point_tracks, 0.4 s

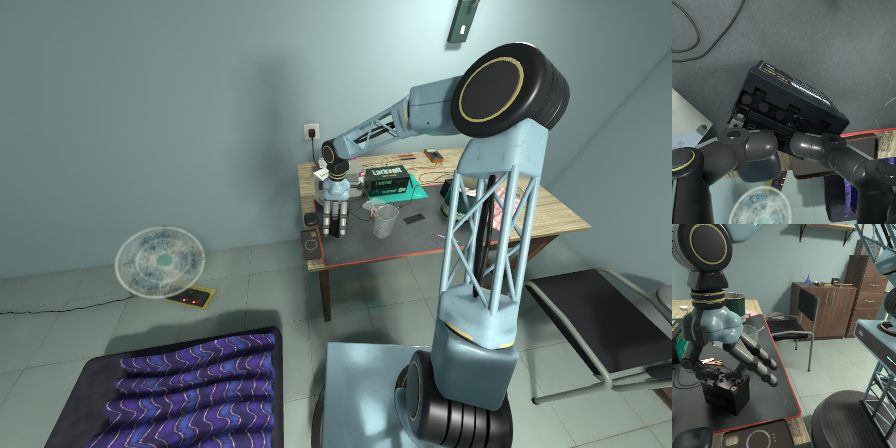R -4 -45 921, -4 69 73, -3 72 -69, 10, tips 0 -18 158, 30 125 157, 0 16 160, -30 125 157. Base. Head 2 48. Camera 1497, 0 -67 -74
0: (335.2, 188.6, 0.834)
1: (334.1, 209.4, 0.931)
2: (333.9, 214.5, 0.910)
3: (0.000, -0.018, 0.158)
4: (0.030, 0.125, 0.157)
5: (0.000, 0.016, 0.160)
6: (-0.030, 0.125, 0.157)
base: (0.000, 0.000, 0.000)
head: (0.034, 0.839)

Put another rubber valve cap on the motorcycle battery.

0: (334.9, 189.4, 0.837)
1: (334.1, 210.0, 0.934)
2: (333.8, 215.1, 0.913)
3: (0.000, -0.019, 0.158)
4: (0.030, 0.124, 0.158)
6: (-0.030, 0.124, 0.157)
head: (0.035, 0.839)
